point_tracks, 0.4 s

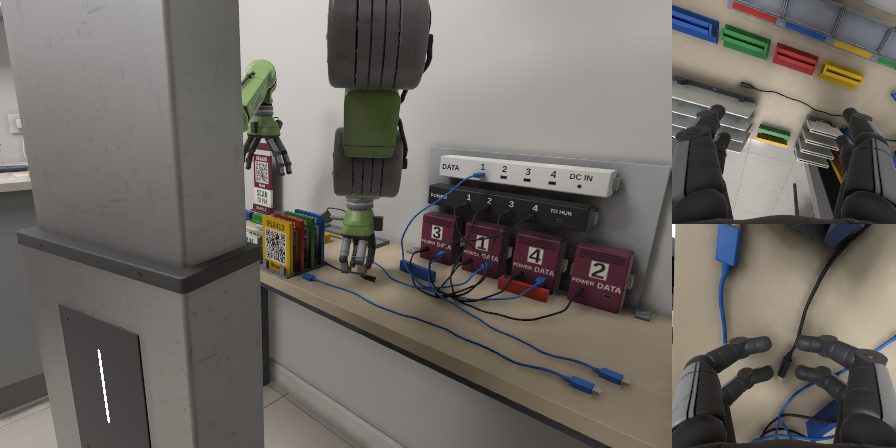R 51 110 941, -1 97 25, 32 -23 92, 23, tips 18 -19 130, 18 20 131, -18 19 131, -18 -20 131. L -211 -164 1202, -2 96 28, 89 15 -44, 126, tips 18 74 147, 18 -74 147, -18 -74 147, -18 74 147. Base. Camera 367, 2 -97 -26
0: (358.4, 220.1, 0.911)
1: (354.5, 273.8, 0.921)
2: (359.6, 267.4, 0.960)
3: (0.018, -0.019, 0.130)
4: (0.018, 0.020, 0.131)
5: (-0.018, 0.019, 0.131)
6: (-0.018, -0.020, 0.131)
10: (262.2, 125.5, 1.168)
11: (284.0, 169.6, 1.170)
12: (243.7, 165.1, 1.234)
13: (0.018, 0.074, 0.147)
14: (0.018, -0.074, 0.147)
15: (-0.018, -0.074, 0.147)
16: (-0.018, 0.074, 0.147)
base: (0.000, 0.000, 0.000)

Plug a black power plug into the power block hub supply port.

0: (360.7, 221.4, 0.914)
1: (355.4, 274.6, 0.926)
2: (362.9, 268.6, 0.963)
3: (0.018, -0.020, 0.130)
10: (262.2, 125.5, 1.168)
11: (284.0, 169.6, 1.170)
12: (243.8, 165.2, 1.234)
